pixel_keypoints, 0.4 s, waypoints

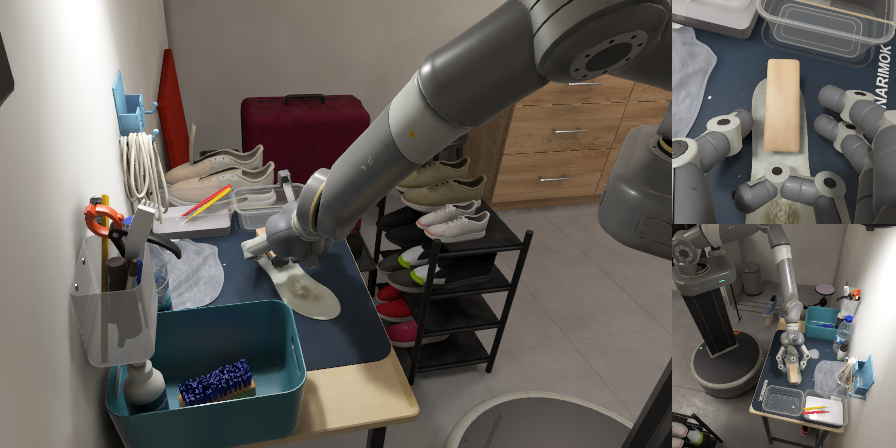R -104 43 983, -35 25 90, 89 -20 41, 60, tips 0 -42 176, 30 41 178, 0 41 178, -30 -25 119. Camera 1336, 5 -84 -54

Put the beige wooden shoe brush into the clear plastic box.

R462513502421543501464528503t500500500i500500500m500500500r500500501
